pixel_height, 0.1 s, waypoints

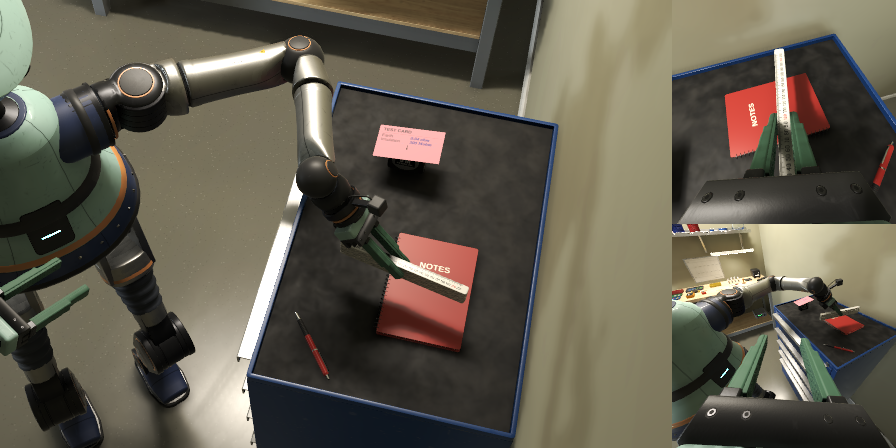R -361 1185 655, 59 31 74, 74 15 -66, 48. L 140 1397 806, 63 71 -31, -43 -1 -90, 16. Camera 1490, 2 84 54, 100 -2 0

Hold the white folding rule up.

R091271293479488506500 L359260119500535500484
